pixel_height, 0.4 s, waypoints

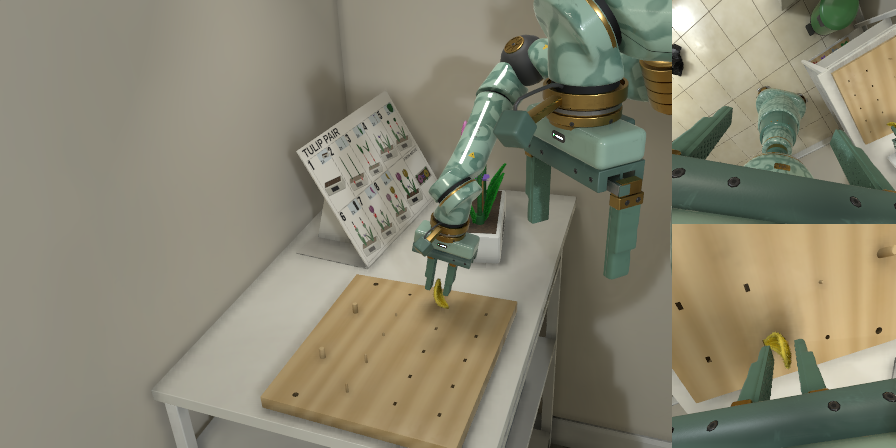R 122 745 1118, -16 98 8, -88 -18 44, 25. L 196 346 587, 0 100 0, -33 0 94, 110. Base. Camera 817, -5 47 88, 100 10 0

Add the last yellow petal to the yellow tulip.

R437287067500500500500 L574234471500500500500 B500500500
